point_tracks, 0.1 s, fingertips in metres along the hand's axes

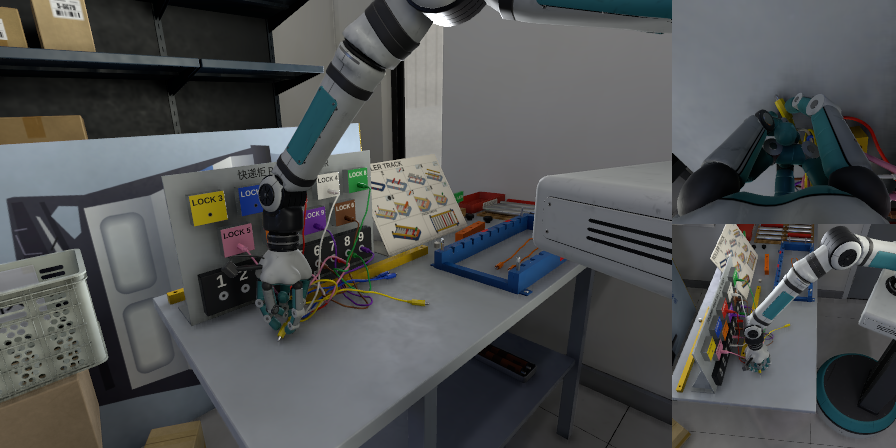R -100 193 676, -1 99 15, 53 -12 84, 25, tips 0 17 121, 15 -5 147, -15 -21 75, 12 -15 97, -15 -5 147. Base. Camera 386, -7 -96 -27
0: (282.7, 262.3, 0.658)
1: (275.7, 326.6, 0.657)
2: (290.9, 318.3, 0.694)
3 thumb: (0.000, 0.017, 0.121)
4 index: (0.015, -0.005, 0.147)
5 middle: (-0.015, -0.021, 0.075)
6 ring: (0.012, -0.015, 0.097)
7 little: (-0.015, -0.005, 0.147)
base: (0.000, 0.000, 0.000)

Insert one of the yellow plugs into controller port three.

0: (283.1, 267.5, 0.660)
1: (274.8, 332.3, 0.656)
2: (292.1, 322.4, 0.699)
3 thumb: (0.000, 0.028, 0.103)
5 middle: (-0.013, -0.018, 0.090)
6 ring: (0.012, -0.017, 0.093)
